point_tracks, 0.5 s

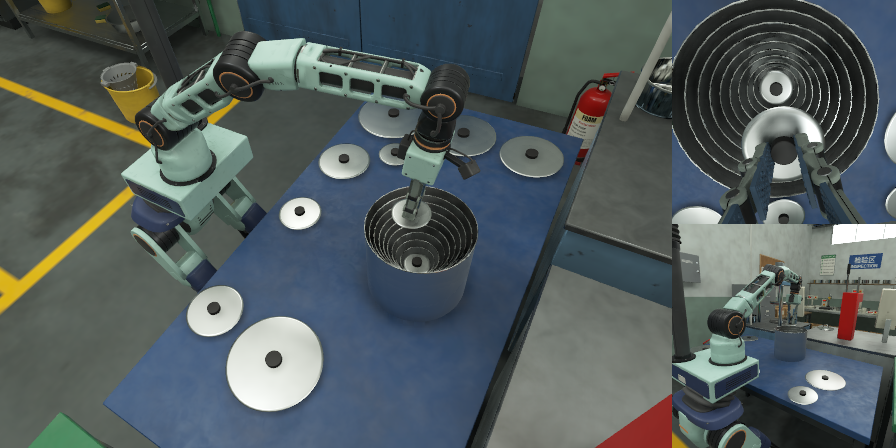R 157 -39 920, -4 58 81, -42 73 -54, 24. Base. Camera 971, -9 -63 -77
0: (423.5, 163.8, 0.822)
1: (415.3, 196.8, 0.932)
2: (408.2, 211.8, 0.908)
base: (0.000, 0.000, 0.000)

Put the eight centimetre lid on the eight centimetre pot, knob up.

0: (433.7, 172.2, 0.832)
1: (424.0, 205.8, 0.939)
2: (418.8, 218.0, 0.919)
